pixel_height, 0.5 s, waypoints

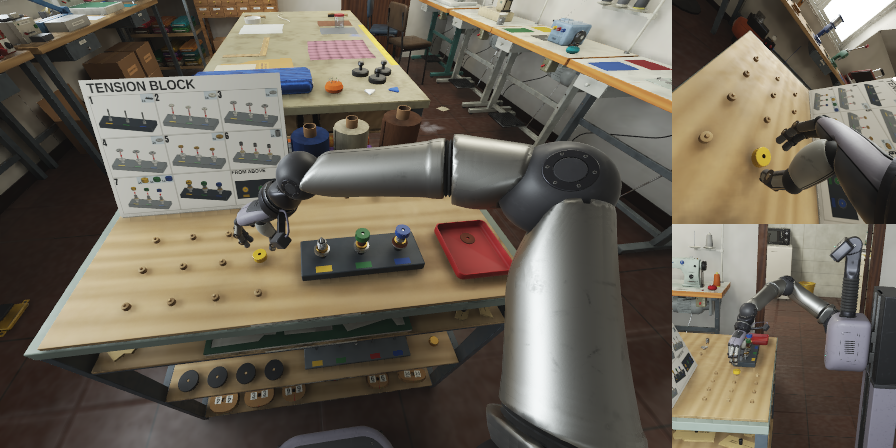R -151 405 326, -1 100 1, -96 -1 27, 38, tips 13 14 104, 20 65 105, 5 65 105, -8 34 55. Base. Head -7 47. Camera 471, 0 73 68, 100 0 0

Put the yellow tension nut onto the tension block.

R257247049500499501501t500500500i500500500m500500500r500501500 B500500500
